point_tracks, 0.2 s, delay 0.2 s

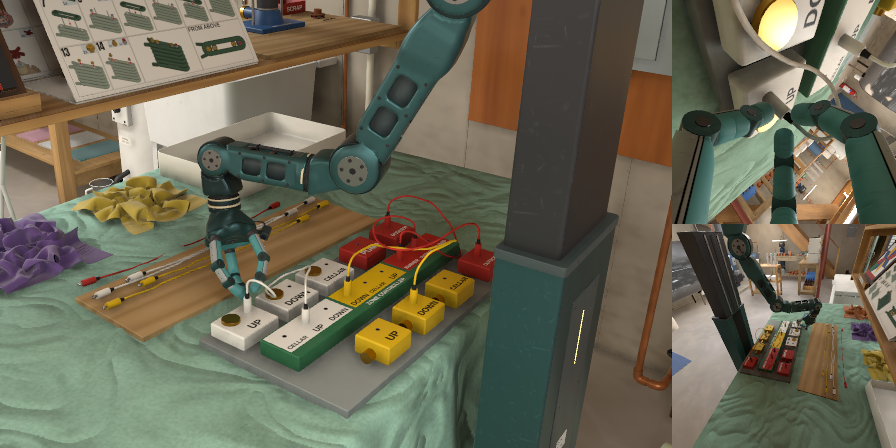R -162 114 1369, 28 88 -37, 25 -44 -86, 17, tips 0 -19 152, 14 8 152, -14 8 152. Base. Camera 1549, 2 -91 -42
0: (227.9, 227.3, 1.413)
1: (241.9, 291.1, 1.384)
2: (245.0, 283.4, 1.353)
3: (0.000, -0.019, 0.152)
4: (0.014, 0.008, 0.152)
5: (-0.014, 0.008, 0.152)
base: (0.000, 0.000, 0.000)

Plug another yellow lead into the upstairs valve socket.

0: (212.0, 184.0, 1.446)
1: (227.0, 244.9, 1.415)
2: (230.2, 234.4, 1.381)
3: (0.000, -0.018, 0.152)
4: (0.016, 0.009, 0.153)
5: (-0.016, 0.010, 0.152)
